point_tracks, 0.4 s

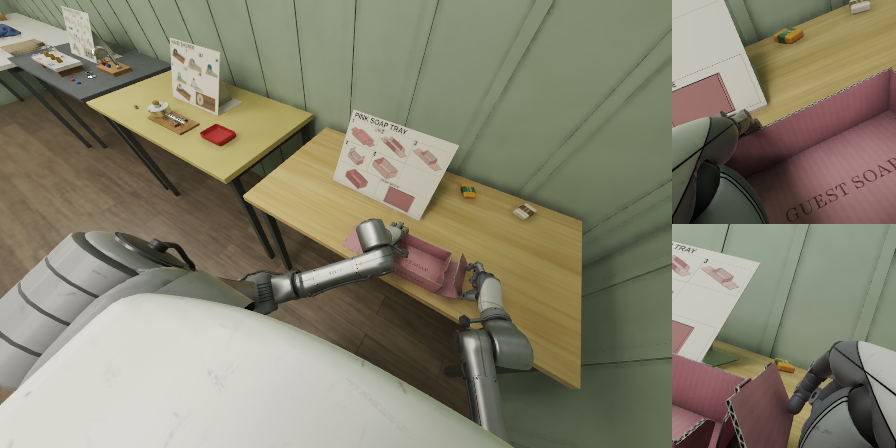R 401 173 711, -10 -2 99, 45 -89 3, 34, tips 14 16 124, 16 85 125, 7 47 81, -11 44 71. L 205 105 780, 20 70 68, -51 67 -54, 104, tips 6 39 115, 25 -142 112, 6 -143 112, -12 -143 108. Base. Camera 1523, 0 -59 -81
0: (491.4, 289.2, 0.591)
1: (457.5, 285.1, 0.710)
2: (464.9, 269.8, 0.712)
3: (0.014, 0.016, 0.124)
4: (0.016, 0.085, 0.125)
5: (0.007, 0.047, 0.081)
6: (-0.011, 0.044, 0.071)
10: (393.3, 229.5, 0.698)
11: (387.1, 266.8, 0.746)
12: (400.2, 240.4, 0.813)
13: (0.006, 0.039, 0.115)
14: (0.025, -0.142, 0.112)
15: (0.006, -0.143, 0.112)
16: (-0.012, -0.143, 0.108)
base: (0.000, 0.000, 0.000)

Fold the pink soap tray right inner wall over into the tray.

0: (479.3, 277.1, 0.588)
1: (452.3, 277.8, 0.707)
2: (456.2, 262.0, 0.709)
3: (0.014, 0.018, 0.124)
4: (0.017, 0.083, 0.126)
5: (0.007, 0.048, 0.080)
6: (-0.011, 0.043, 0.070)
10: (393.3, 230.5, 0.700)
11: (387.1, 267.7, 0.749)
12: (400.2, 241.4, 0.816)
14: (0.025, -0.139, 0.114)
16: (-0.011, -0.142, 0.110)
